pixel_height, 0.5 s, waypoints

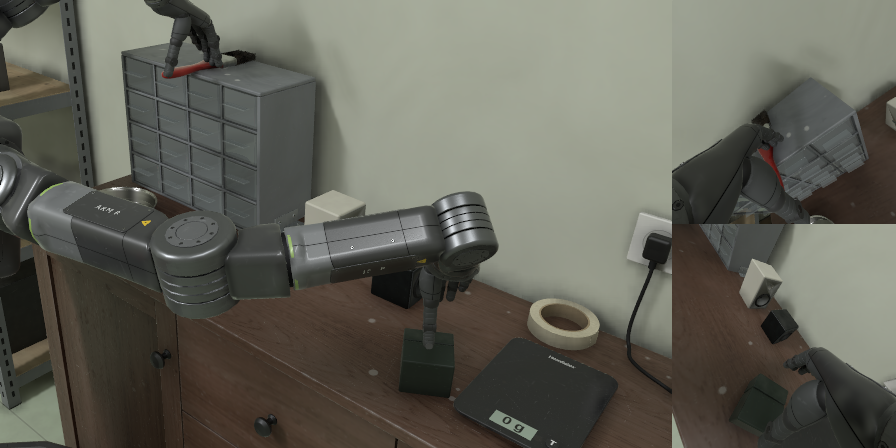R 166 555 811, -1 100 1, 15 -1 99, 96, tips 15 -12 123, 20 101 126, 4 106 125, -13 106 122, -28 105 102. L -246 337 1271, 0 100 0, -61 0 -79, 96, tips 15 12 123, 21 -106 124, 4 -106 125, -13 -107 122, -28 -104 102. Camera 664, 3 46 89, 100 -6 0

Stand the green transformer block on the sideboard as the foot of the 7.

R431323100499498500500t500500501i500504498m500499500r500500500l500500500 L192064326500500500500
